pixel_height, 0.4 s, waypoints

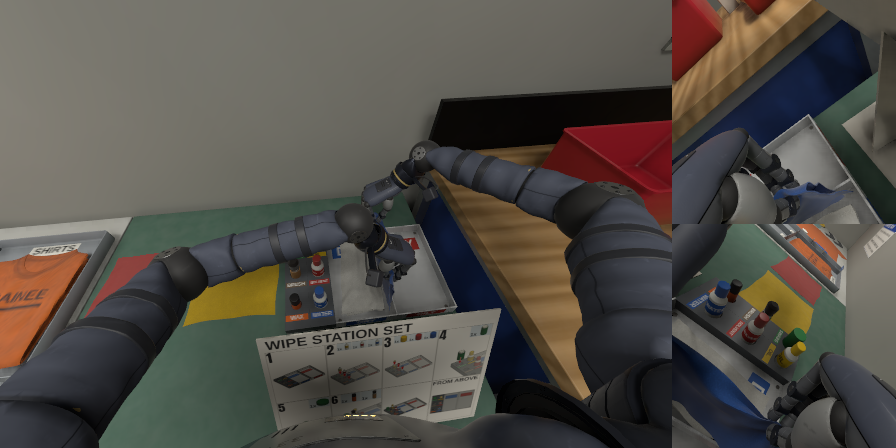R 110 530 461, 0 100 0, -99 0 -13, 0, tips 15 32 125, 22 47 125, 4 46 125, -13 47 122, -28 49 109. L 137 530 281, 0 100 0, -99 0 -13, 0, tips 16 -38 124, 22 -52 126, 4 -51 125, -13 -48 122, -27 -49 110. Base. Head -8 50. Camera 687, 0 77 64, 100 0 0

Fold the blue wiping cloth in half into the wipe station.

R371221143t501514496i499493497m501498498r500501500l500501500 L389277141500500500500t501489496i499509497m499503499r500500499l499499500 B500500500 E501500
